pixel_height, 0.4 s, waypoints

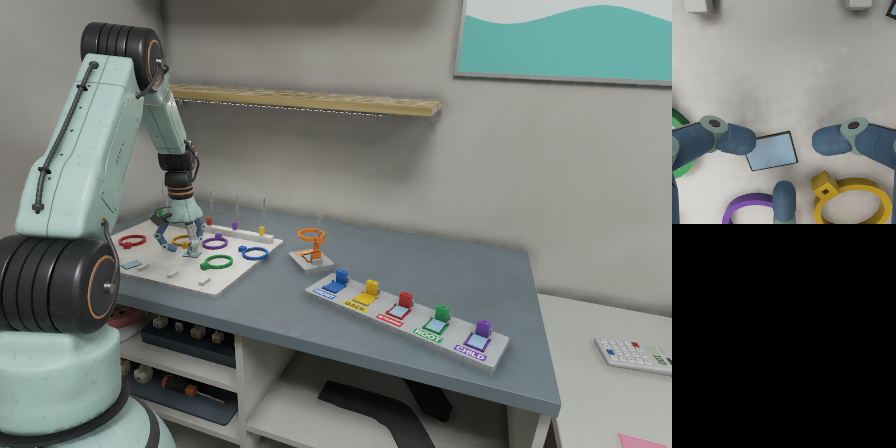R -374 467 997, 1 100 -1, -63 1 77, 45, tips 0 -30 133, 26 15 133, -27 16 133. Base. Camera 487, 1 35 94, 100 -4 0

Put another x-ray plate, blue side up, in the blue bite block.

R186254007500500500501t500500500i501500500m500500500 B501500500
